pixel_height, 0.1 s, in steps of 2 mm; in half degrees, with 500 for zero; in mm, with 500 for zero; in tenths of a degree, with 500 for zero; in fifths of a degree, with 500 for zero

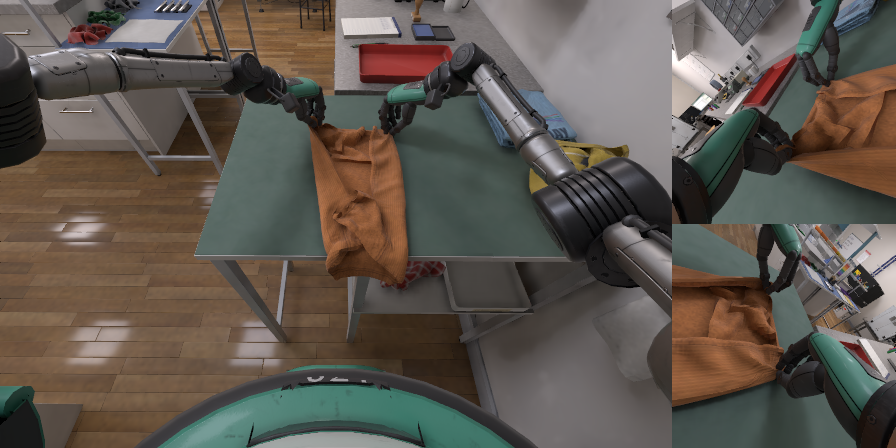R 140 426 571, -7 100 6, -81 -9 58, 0, tips 16 44 122, 21 58 125, 5 60 124, -12 54 122, -28 56 109. L -52 406 576, 18 97 18, -67 25 -70, 0, tips 15 -43 122, 21 -54 125, 4 -53 123, -13 -50 122, -28 -52 109. Base. Head 0 52. Camera 1349, 0 83 56, 100 0 0

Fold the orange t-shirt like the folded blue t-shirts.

R391130459499500500500t501513494i499490496m500496498r500501499 L314122469498501502500t504477488i499516493m501504498r500500500l500500500 B500500500
